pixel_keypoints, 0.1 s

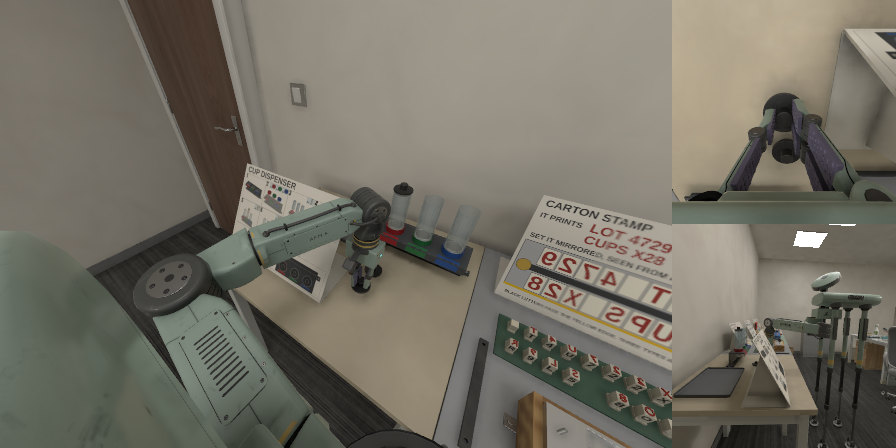R 72 157 632, 0 79 62, -81 -36 46, 20. Base. Head 36 38. Camera 572, 0 -79 -62

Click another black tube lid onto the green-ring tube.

R539510472538563479529556473 B500500500
